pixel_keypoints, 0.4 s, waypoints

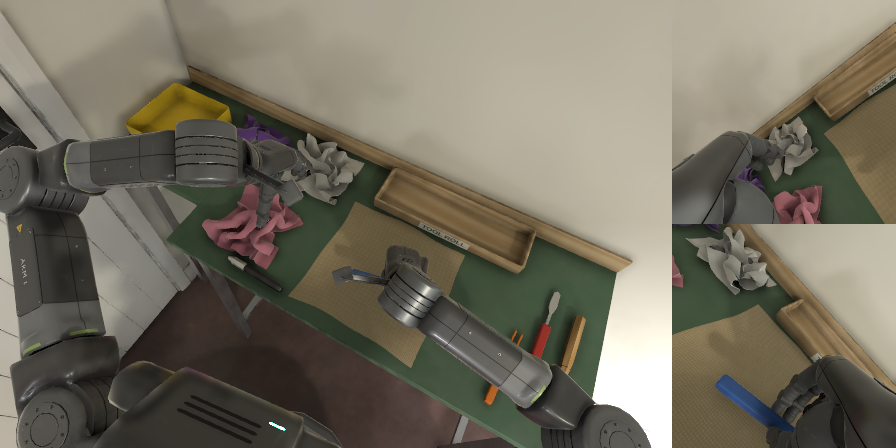R 107 114 777, -4 53 85, 23 -82 52, 11, tips 15 34 124, 21 60 126, 4 59 125, -12 58 121, -28 56 109. L -93 -48 664, -4 52 85, -49 73 -48, 96, tips 15 12 123, 21 -106 124, 4 -106 125, -13 -107 122, -28 -104 102. Base. Camera 775, 4 -52 -85

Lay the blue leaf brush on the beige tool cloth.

R549533531539581531542570522t501519493i499487496m500495498r500496498l500500500 L438384500 B500500500
